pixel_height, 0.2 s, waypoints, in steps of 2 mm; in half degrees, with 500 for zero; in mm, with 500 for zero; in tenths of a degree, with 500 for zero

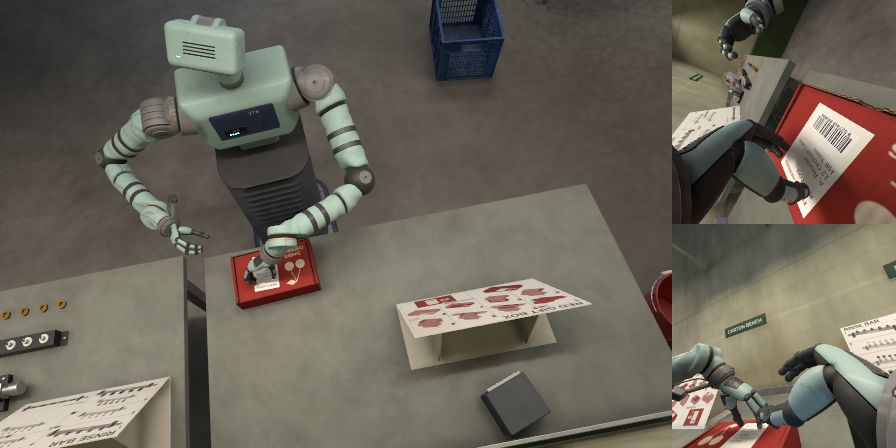R -495 1116 497, 96 24 -17, -2 -52 -85, 46, tips 13 10 105, 17 68 105, 4 69 105. L -327 1205 412, 5 96 -27, 98 0 17, 46, tips 13 -10 105, 18 -69 105, 4 -69 105. Base. Camera 2096, -8 90 43, 100 9 0

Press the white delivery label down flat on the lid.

R202241490500500500501t500500500i500500500m500500500 L263277442500500500499t500501499i499500500m500500500 B500500500
